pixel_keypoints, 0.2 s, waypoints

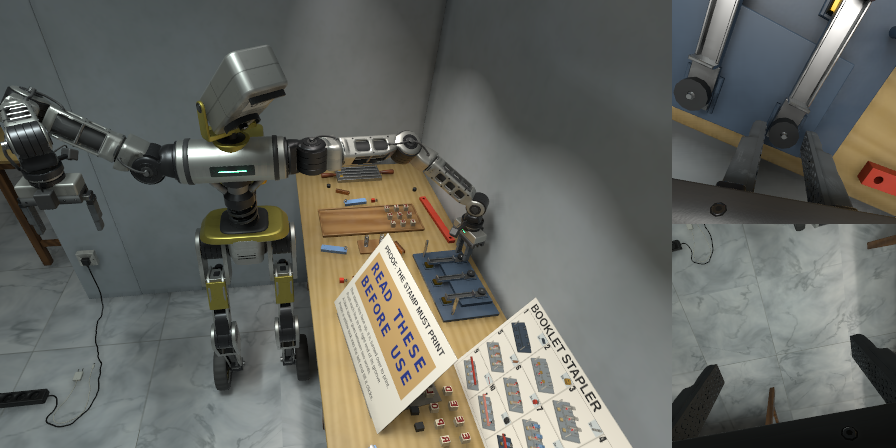R -584 4 903, -3 78 63, 99 -7 14, 110. L 436 101 1416, -3 78 63, -39 -59 71, 31. Base. Camera 1009, 4 -78 -63

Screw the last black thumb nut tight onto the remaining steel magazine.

R213433499 L632505504616538503632551504 B500500500
